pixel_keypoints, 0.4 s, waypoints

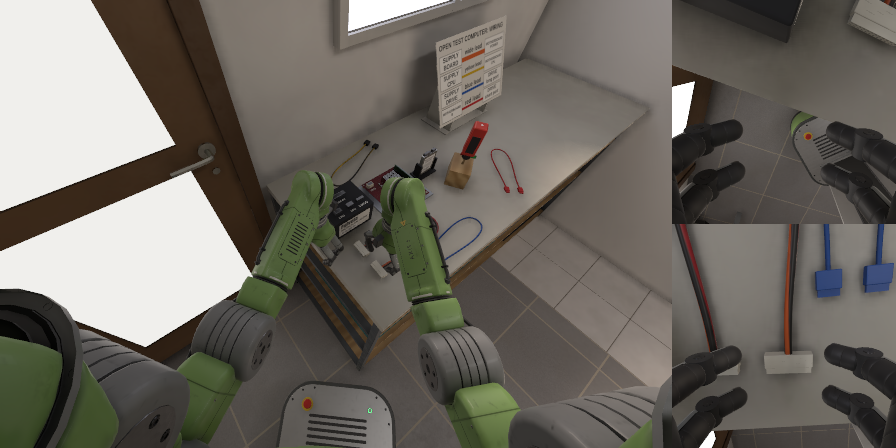R 137 91 766, 0 58 82, 55 68 -48, 61, tips 18 -39 140, 18 38 139, -18 38 139, -18 -38 139. L -50 76 778, 0 58 81, 82 46 -33, 61, tips 18 39 140, 18 -38 139, -18 -38 139, -18 38 139. Base. Camera 1588, 0 -58 -81

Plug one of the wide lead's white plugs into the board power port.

R555515515538533515558568511t500500500i500501500m500501500r500499500 L479502499t500500500i500500500m500500500r500500500 B500500500
